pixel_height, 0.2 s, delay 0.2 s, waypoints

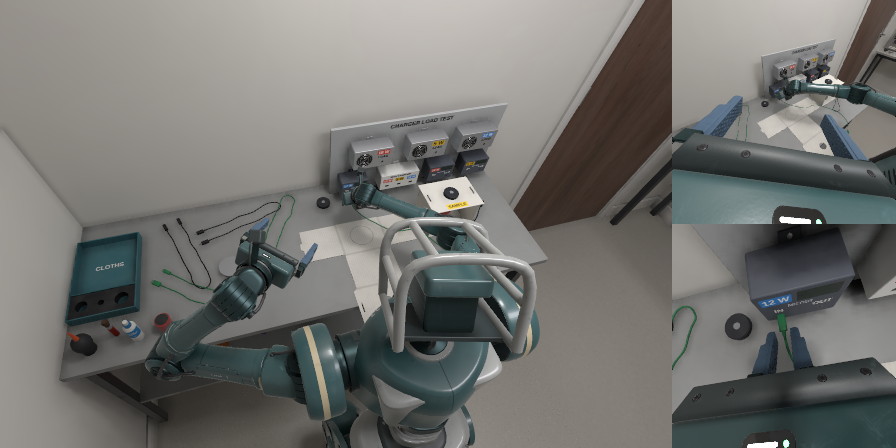R 94 1063 956, -17 77 62, 96 -1 27, 19. L -80 665 481, 35 32 88, 89 17 -42, 110. Base. Camera 1139, 3 79 62, 100 -3 0

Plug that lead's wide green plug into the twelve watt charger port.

R351196089500500500503 L294237463500500500461 B500500500
